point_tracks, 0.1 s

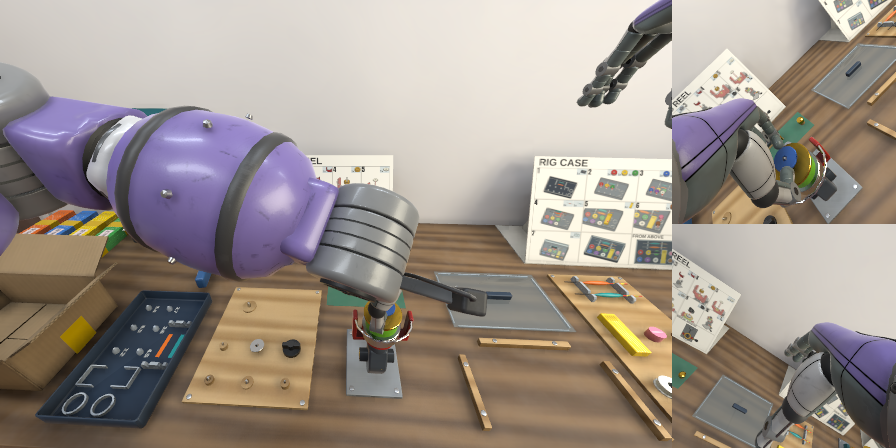R 347 -141 307, 0 82 57, 5 -57 82, 96, tips 15 -12 123, 21 106 124, 4 106 125, -13 107 122. L 66 122 378, 0 83 56, -31 54 -79, 15, tips 18 -25 107, 18 -66 108, 6 -44 66, -10 -41 59. Base. Head 3 34. Camera 515, 0 -83 -56
0: (710.2, -37.1, 0.239)
1: (677.9, 114.7, 0.260)
2: (590.0, 95.9, 0.355)
3: (0.015, -0.012, 0.123)
4: (0.021, 0.106, 0.124)
5: (0.004, 0.106, 0.125)
6: (-0.013, 0.107, 0.122)
10: (390.3, 242.2, 0.311)
11: (378.3, 316.4, 0.365)
12: (382.4, 297.5, 0.392)
13: (0.018, -0.025, 0.107)
14: (0.018, -0.066, 0.108)
15: (0.006, -0.044, 0.066)
16: (-0.010, -0.041, 0.059)
base: (0.000, 0.000, 0.000)
head: (0.050, 0.600)

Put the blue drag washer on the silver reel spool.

0: (709.3, -36.5, 0.240)
1: (677.1, 114.8, 0.260)
2: (589.6, 96.0, 0.356)
10: (389.7, 246.8, 0.315)
11: (378.1, 318.5, 0.370)
12: (381.7, 301.5, 0.395)
13: (0.016, -0.027, 0.106)
14: (0.018, -0.064, 0.107)
15: (0.006, -0.044, 0.067)
head: (0.051, 0.602)
